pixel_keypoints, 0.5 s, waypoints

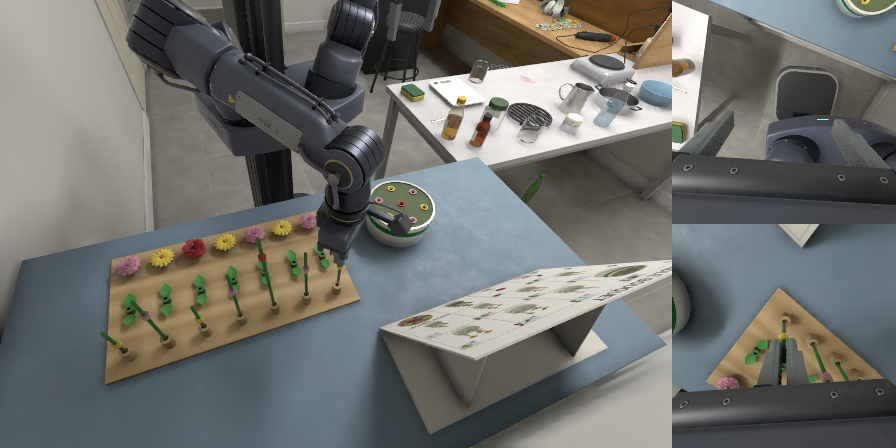R 10 59 597, -6 64 76, -41 68 -61, 5. L 175 -456 763, -6 64 77, -81 42 -41, 110. Camera 632, 6 -64 -76

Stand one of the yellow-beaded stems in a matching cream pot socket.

R555404507545476503541486509 L587126500
